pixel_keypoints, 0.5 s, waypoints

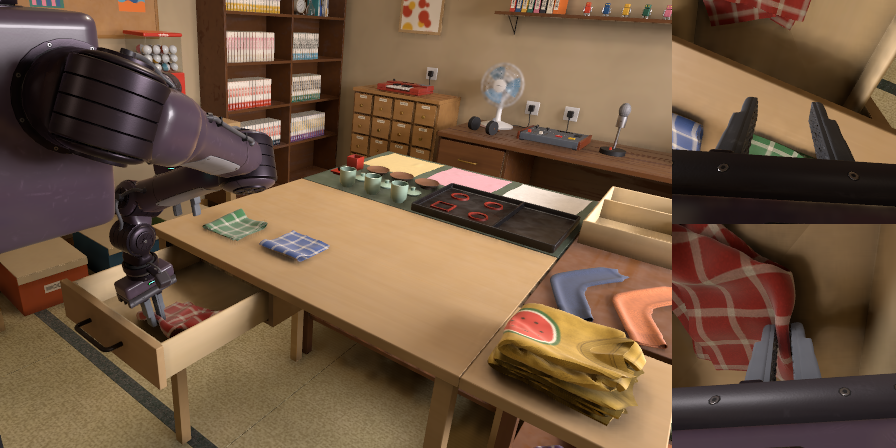R -392 204 1061, 4 86 50, -61 42 -68, 12. L -357 -32 1166, 10 96 27, -92 -1 40, 46. Base. Camera 1332, 6 -92 -39

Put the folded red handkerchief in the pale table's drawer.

R304570502320633499309642503 L341404500 B500500500
